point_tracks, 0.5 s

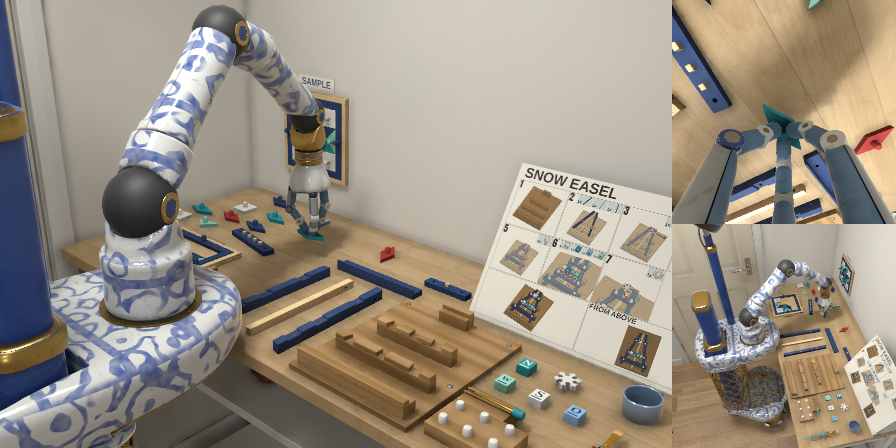R -55 6 1673, 2 92 39, 96 10 -27, 8, tips 0 -12 146, 10 6 147, -10 6 146. Base. Camera 696, 0 -93 -37
0: (308.2, 174.0, 1.627)
1: (303.7, 225.3, 1.677)
2: (315.8, 226.6, 1.670)
3: (0.000, -0.012, 0.146)
4: (0.010, 0.006, 0.147)
5: (-0.010, 0.006, 0.146)
base: (0.000, 0.000, 0.000)

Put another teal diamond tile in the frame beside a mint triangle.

0: (245.5, 157.3, 1.598)
1: (243.9, 210.9, 1.643)
2: (253.2, 210.4, 1.646)
3: (0.000, -0.007, 0.143)
4: (0.001, 0.001, 0.141)
5: (-0.002, 0.001, 0.141)
